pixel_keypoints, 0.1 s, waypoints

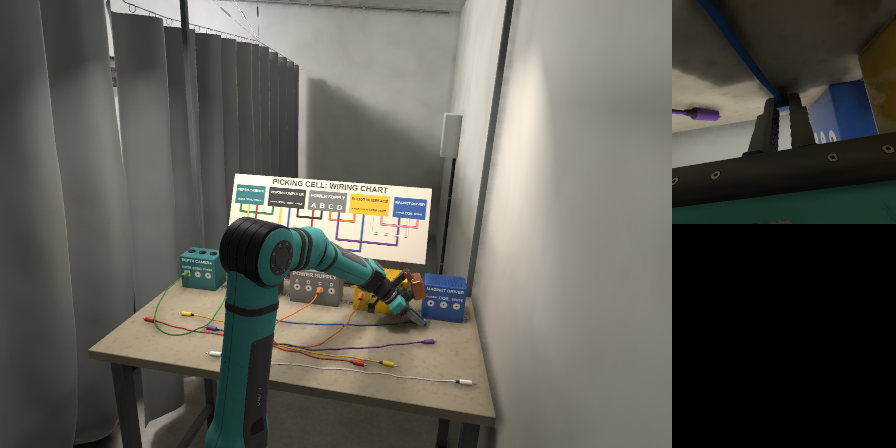R 263 305 1359, 73 66 19, 3 -30 95, 13. Base. Camera 721, 3 -95 -31

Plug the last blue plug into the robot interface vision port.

R560586488581632495580627486 B500500500
